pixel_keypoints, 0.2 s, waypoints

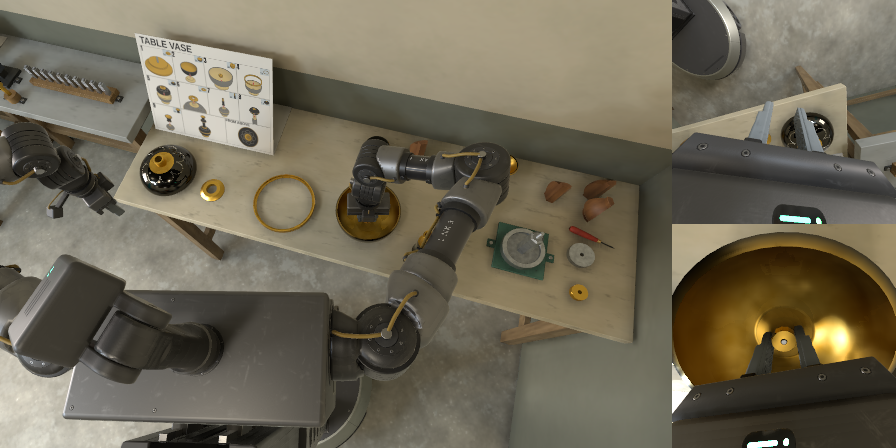R 90 -19 1137, 5 35 93, 100 -1 -5, 30. L -578 -46 1029, 5 35 94, -69 -67 29, 31. Base. Camera 1098, -5 -35 -93

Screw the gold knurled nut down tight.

R531465506526490505534490506 L250441501274462500285481500 B500500500
